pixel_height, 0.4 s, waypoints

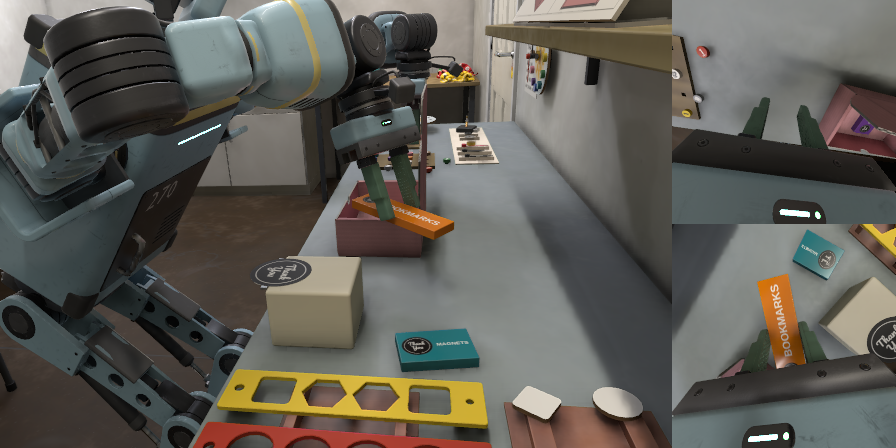R 68 221 633, 25 93 -26, -74 2 -67, 40. L 153 222 1074, -1 100 0, -20 0 -98, 40. Base. Camera 349, -2 36 93, 100 7 0

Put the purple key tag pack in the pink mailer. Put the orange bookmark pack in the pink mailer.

R367192121498533501494 L414135127500500500500 B500500500
